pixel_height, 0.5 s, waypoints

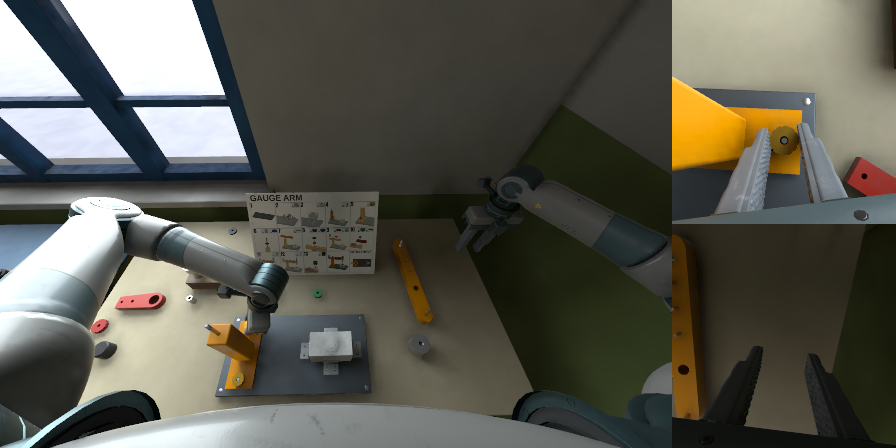R 420 594 399, 0 100 0, 100 0 2, 46. L -255 695 195, -42 91 -8, -21 -1 98, 29. Base. Head 0 50. Camera 734, 0 77 64, 100 0 0

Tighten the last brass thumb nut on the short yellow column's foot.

R467246141500500500500 L249324039499484500515 B500500500 E500500
